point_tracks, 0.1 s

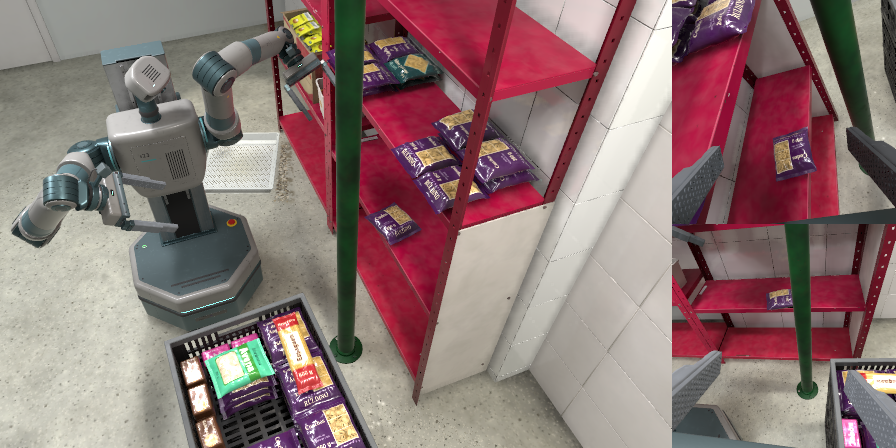R -444 -46 1377, 68 10 73, 37 81 -45, 128. L -34 -399 1776, 58 81 11, -80 59 -11, 128. Camera 1499, -1 -69 -73
0: (119.8, 199.4, 1.290)
1: (158.5, 183.2, 1.411)
2: (171.2, 228.5, 1.344)
10: (304.0, 74.5, 1.762)
11: (307.1, 116.9, 1.767)
12: (342.4, 92.1, 1.784)

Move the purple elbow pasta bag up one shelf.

0: (119.2, 197.5, 1.286)
1: (158.2, 181.5, 1.407)
2: (170.8, 226.8, 1.340)
10: (310.7, 93.5, 1.789)
11: (312.9, 135.1, 1.791)
12: (347.4, 112.1, 1.821)
